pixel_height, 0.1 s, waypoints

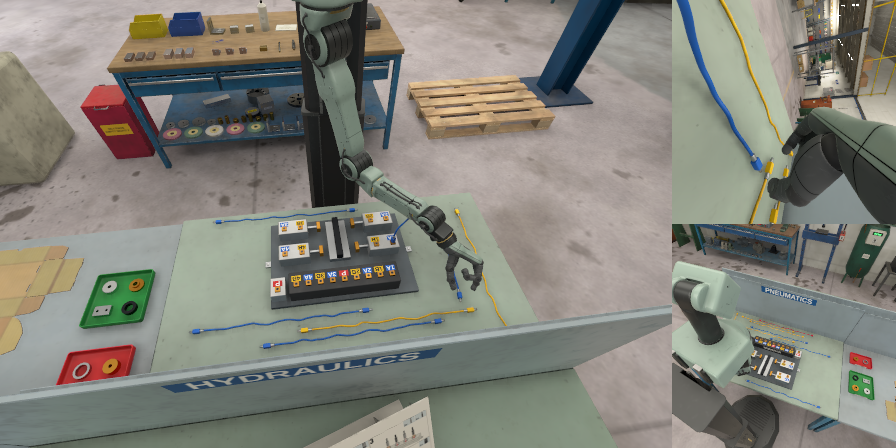R 425 970 496, 0 74 -67, 100 -4 -5, 28, tips 19 24 148, 19 89 150, 8 52 89, -14 48 79. Base. Camera 1033, -1 79 62, 100 1 0

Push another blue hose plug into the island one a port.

R459289028500505500482t500512500i501486500m500500500r500500500 B501500500
